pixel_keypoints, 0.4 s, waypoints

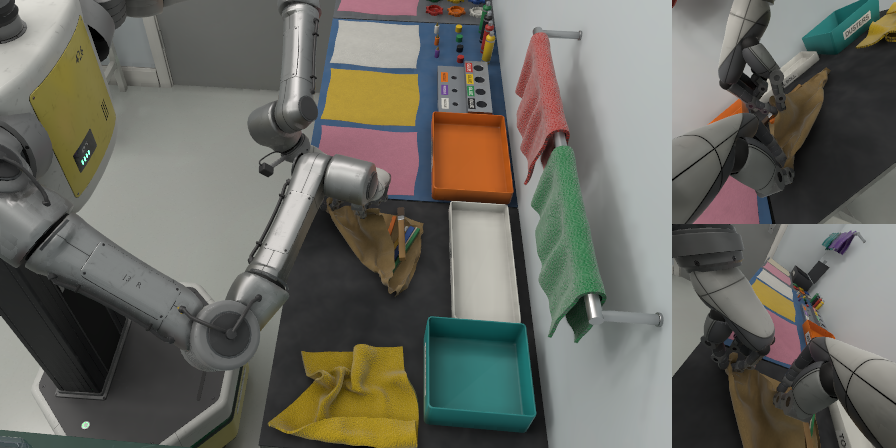R 60 -29 1285, 2 63 78, 41 -71 57, 0, tips 17 42 133, 18 57 134, 7 49 68, -11 46 60. L -19 -40 1353, 2 65 76, -98 -12 13, 0, tips 18 -44 133, 18 -59 134, 7 -49 68, -11 -46 60. Base. Camera 1036, 0 -64 -77

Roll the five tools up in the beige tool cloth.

R517421490514488490520475492t501516494i502486494m500500500r500500500 L489413500485471500496472499t501489496i502511496m500500500r500500500 B500500500
